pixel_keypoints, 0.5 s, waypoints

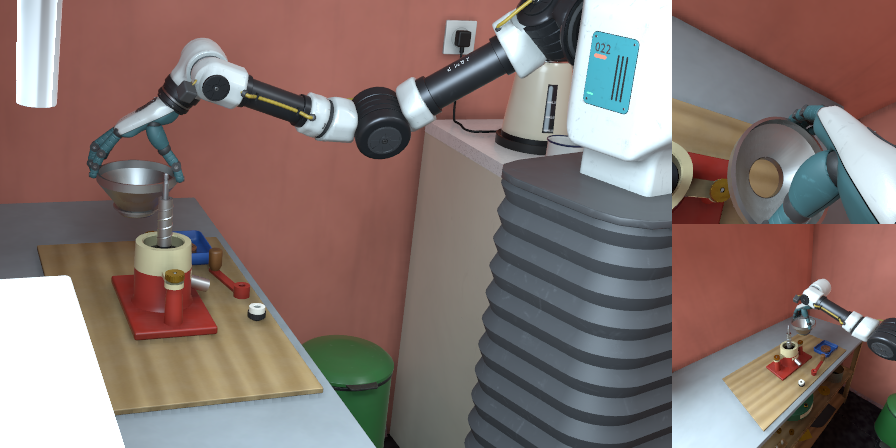R -335 -80 1708, -9 94 32, -99 -6 -8, 96, tips 15 -25 117, 22 116 118, 4 118 119, -12 116 116, -28 108 99. Base. Camera 714, 8 -94 -33

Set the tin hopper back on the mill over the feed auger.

R318244446353358449280353443t498513504i499487505m501490502r500493503l500500500 B500500500
